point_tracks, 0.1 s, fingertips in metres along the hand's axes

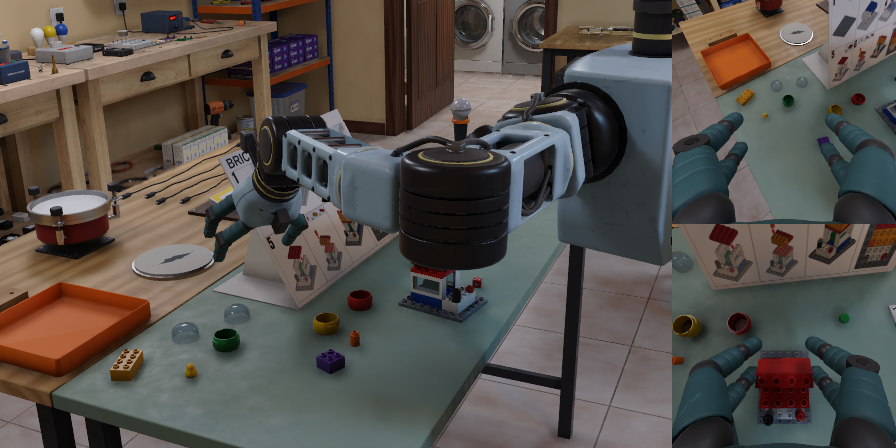R 153 34 1506, -42 68 61, 59 -30 75, 44, tips 19 -30 131, 19 30 131, -19 37 132, -19 -36 132. L -117 14 1154, -31 48 82, 87 -20 45, 85, tips 19 51 131, 19 -50 131, -19 -50 131, -19 50 131. Base. Camera 669, -4 -94 -35
0: (455.5, 194.8, 1.434)
1: (412.0, 247.9, 1.483)
2: (430.7, 236.3, 1.530)
3 thumb: (0.019, -0.030, 0.131)
4 index: (0.019, 0.030, 0.131)
5 middle: (-0.019, 0.037, 0.132)
6 ring: (-0.019, -0.036, 0.132)
10: (271.1, 188.3, 1.055)
11: (283.8, 225.7, 1.177)
12: (212.8, 241.5, 1.130)
13 thumb: (0.019, 0.051, 0.131)
14 index: (0.019, -0.050, 0.131)
15 middle: (-0.019, -0.050, 0.131)
16 ring: (-0.019, 0.050, 0.131)
base: (0.000, 0.000, 0.000)

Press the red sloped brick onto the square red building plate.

0: (454.9, 195.8, 1.435)
1: (411.4, 248.9, 1.484)
2: (430.2, 237.1, 1.532)
5 middle: (-0.019, -0.008, 0.116)
6 ring: (-0.019, 0.009, 0.116)
10: (271.1, 188.3, 1.055)
11: (283.9, 225.7, 1.177)
12: (212.7, 241.5, 1.130)
14 index: (0.019, -0.051, 0.131)
